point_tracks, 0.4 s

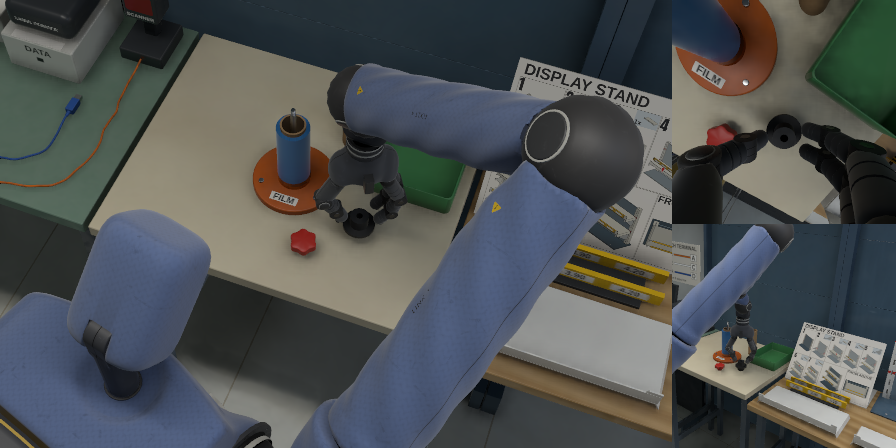R 40 -23 1655, -2 53 84, 98 -14 12, 41, tips 0 -32 176, 15 31 178, -15 31 178. Camera 1445, 2 -54 -84
0: (362.1, 168.1, 1.554)
1: (341.0, 211.9, 1.651)
2: (376.4, 206.9, 1.659)
3: (0.000, -0.032, 0.176)
4: (0.015, 0.031, 0.178)
5: (-0.015, 0.031, 0.178)

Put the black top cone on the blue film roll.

0: (361.6, 172.6, 1.564)
1: (347.9, 214.8, 1.663)
2: (368.7, 211.8, 1.667)
3: (0.000, -0.019, 0.176)
4: (0.015, 0.018, 0.178)
5: (-0.015, 0.018, 0.178)
